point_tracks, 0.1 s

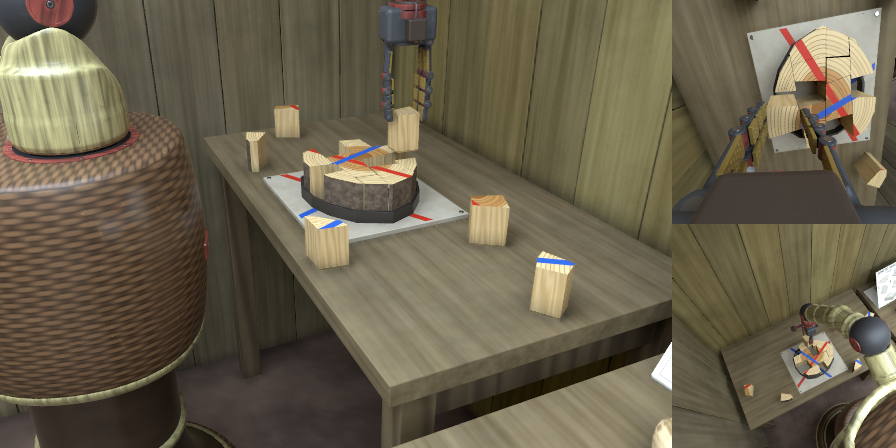R 126 -213 1153, 1 90 44, -96 13 -25, 47. Base. Camera 497, -1 -90 -44
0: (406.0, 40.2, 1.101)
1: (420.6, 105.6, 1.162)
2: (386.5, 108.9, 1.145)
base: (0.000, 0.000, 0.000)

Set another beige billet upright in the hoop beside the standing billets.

0: (405.8, 43.0, 1.104)
1: (419.2, 108.1, 1.165)
2: (387.3, 111.2, 1.149)
